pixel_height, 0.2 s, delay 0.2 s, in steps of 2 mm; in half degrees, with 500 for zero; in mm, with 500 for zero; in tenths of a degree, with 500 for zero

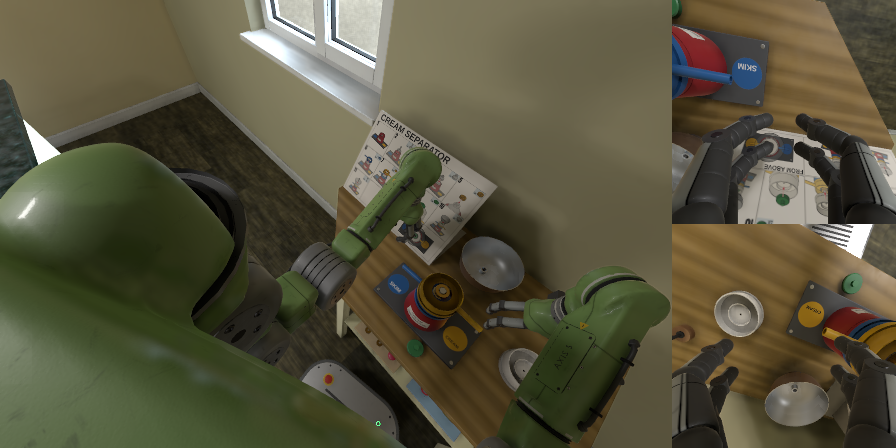R 413 636 140, 1 100 5, -91 -1 42, 113, tips 19 -64 146, 18 64 147, -18 64 146, -18 -64 147. L 178 663 426, 0 100 1, -75 -1 66, 24, tips 19 20 146, 18 -20 147, -18 -20 146, -18 20 147. Base. Camera 1594, 0 83 56, 100 0 0

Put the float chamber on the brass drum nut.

R536354449496516501501t500499500i500501501m500501501r500499500 L396229466500500500501t500500500i500500500m500500501r500500501
